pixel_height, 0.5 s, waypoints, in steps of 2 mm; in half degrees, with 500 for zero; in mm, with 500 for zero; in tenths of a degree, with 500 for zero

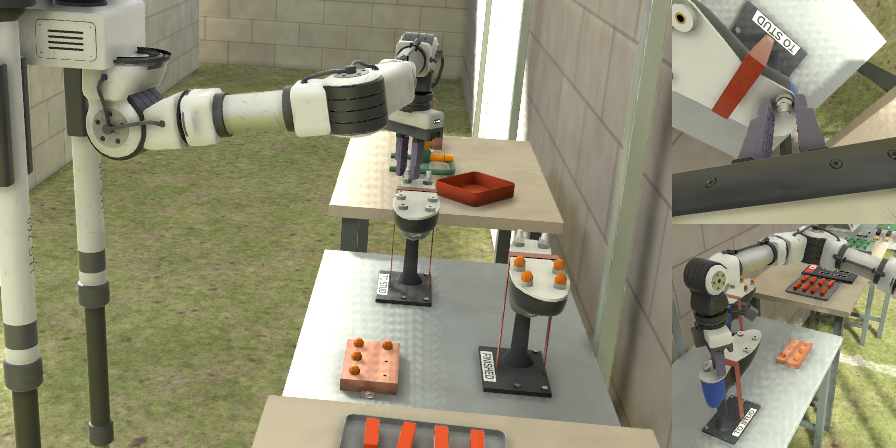R 160 478 1726, 0 100 1, -73 -1 69, 22. Base. Camera 1390, 2 32 95, 100 -5 0

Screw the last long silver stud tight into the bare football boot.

R407170456500361498500 B500500500
